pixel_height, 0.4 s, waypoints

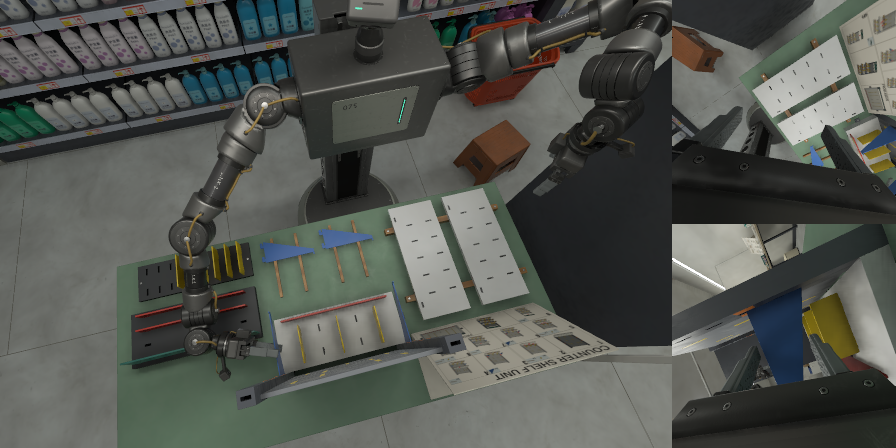R -174 991 8, 99 5 -11, -4 99 17, 69. L 516 731 417, 0 100 0, -52 0 -85, 110. Base. Camera 1109, -1 93 36, 100 1 0

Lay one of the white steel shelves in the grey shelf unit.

R270349123501500499501 L547171378 B500500500
